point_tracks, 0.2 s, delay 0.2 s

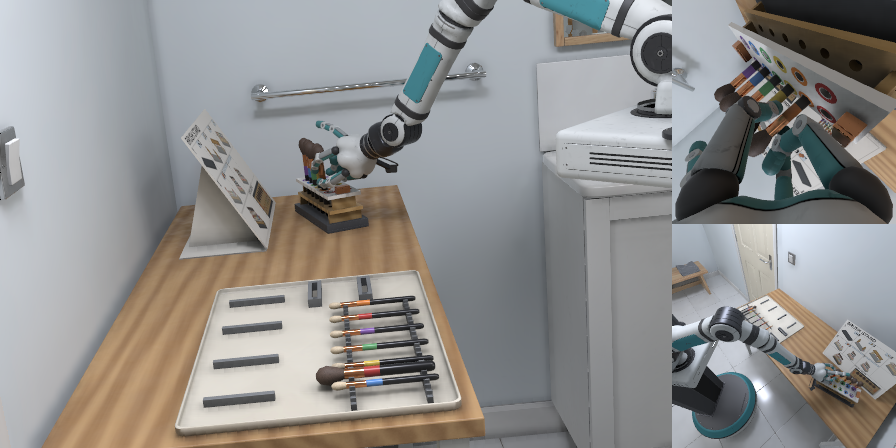R -23 -118 2156, -64 33 69, -64 26 -72, 27, tips 0 -16 147, -20 7 93, 15 19 149, -14 19 149, -110 -36 130. Base. Camera 571, -10 -96 -26
0: (359.4, 151.8, 2.073)
1: (331.6, 169.5, 2.173)
2: (318.4, 174.1, 2.139)
3: (0.000, -0.016, 0.147)
4: (-0.020, 0.007, 0.093)
5: (0.015, 0.019, 0.149)
6: (-0.014, 0.019, 0.149)
7: (-0.110, -0.036, 0.130)
base: (0.000, 0.000, 0.000)

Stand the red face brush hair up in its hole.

0: (359.4, 151.8, 2.073)
1: (331.2, 169.6, 2.172)
2: (318.8, 173.9, 2.141)
5: (0.013, 0.018, 0.149)
6: (-0.014, 0.018, 0.149)
7: (-0.111, -0.037, 0.129)
